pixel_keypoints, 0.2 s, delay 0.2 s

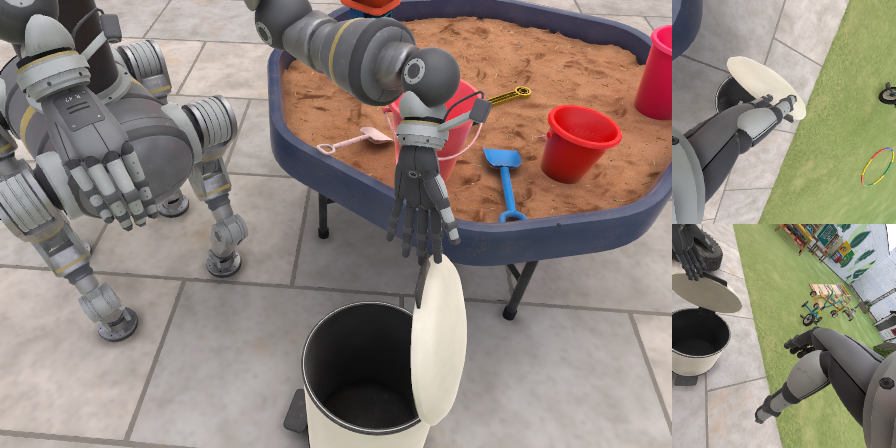R -231 -40 566, 0 69 73, 64 56 -52, 81, tips 13 -10 103, 18 89 104, 3 90 105, -11 90 102, -24 88 86. L 89 14 632, -41 79 -46, -32 -59 -74, 41, tips 58 -74 73, 29 -123 78, 5 -132 82, -19 -124 79, -41 -103 71. Camera 1143, 0 -69 -73

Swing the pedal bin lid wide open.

R253305500 L651413485641492455634542467t500500500i500500500m501498494r500500500l500499499
